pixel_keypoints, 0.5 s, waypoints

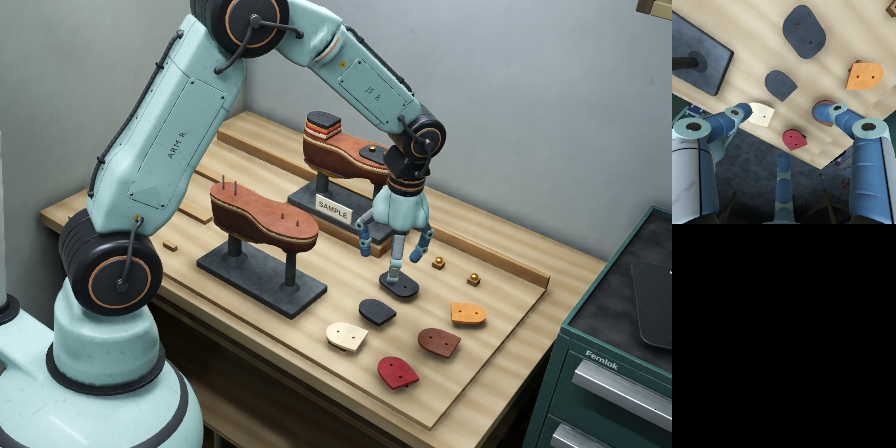R 94 63 1326, -10 82 57, 84 38 -39, 78, tips 0 -49 146, 40 23 146, -40 23 146. Base. Camera 962, 7 -82 -57

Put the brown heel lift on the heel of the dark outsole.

R606547511567637483622622536t500500500i502501500m499501500
